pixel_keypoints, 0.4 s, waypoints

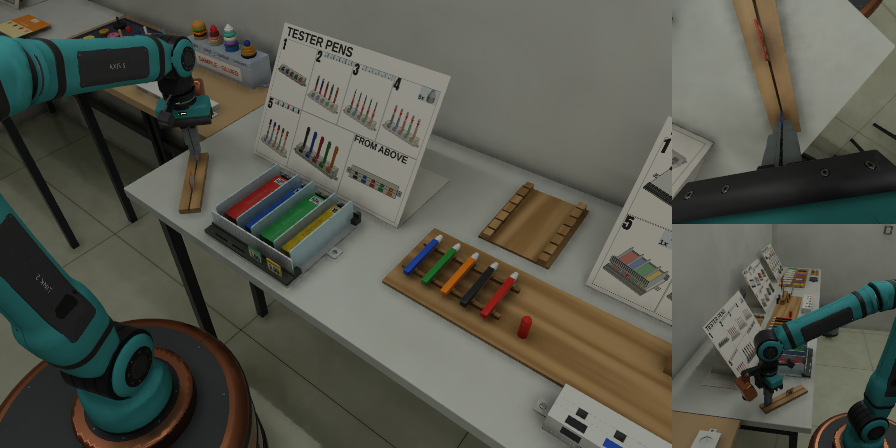R -323 -173 1222, 5 73 68, -99 10 -3, 1. Base. Camera 734, -5 -73 -68

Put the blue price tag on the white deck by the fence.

R344305482361377482354377483 B500501500
